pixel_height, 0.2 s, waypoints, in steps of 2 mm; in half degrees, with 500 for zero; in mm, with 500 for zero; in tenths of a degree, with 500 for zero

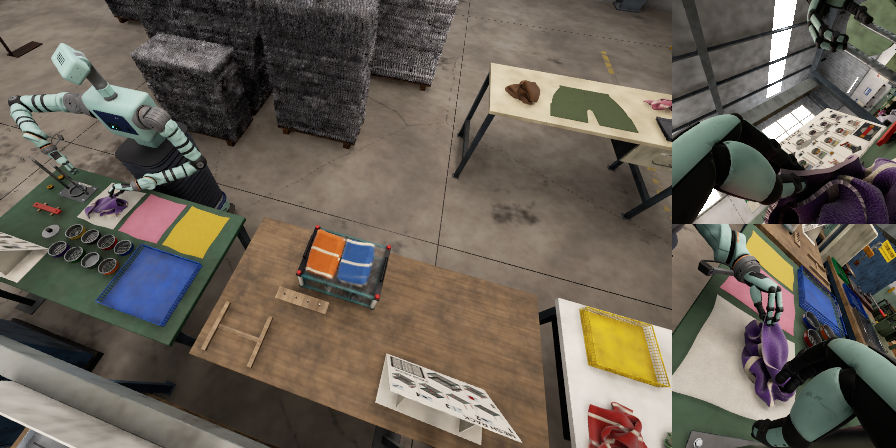R -1414 1143 1048, 0 100 0, 74 0 -68, 40, tips 13 13 104, 17 66 105, 3 66 105. L -1223 1241 945, -71 53 -46, 45 85 28, 0, tips 14 -31 105, 20 -40 105, 6 -42 106. Base. Camera 2125, 2 85 53, 100 -2 0

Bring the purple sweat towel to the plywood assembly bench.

R073168491500500500501t500500500i500500500m500500500 L112195442t500477490i496514493m499509495 B500500500
